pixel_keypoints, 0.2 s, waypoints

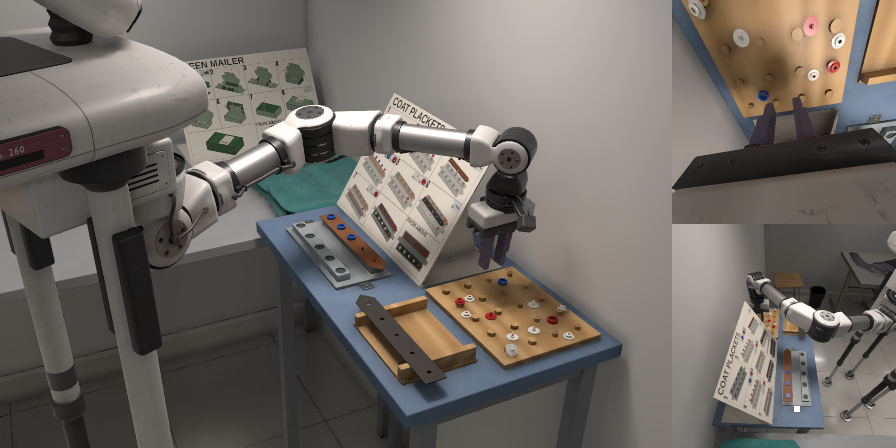R 286 65 1315, -5 84 55, -89 22 -41, 25. Camera 741, -1 -89 -46

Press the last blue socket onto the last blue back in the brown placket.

R679479519676555519658563520
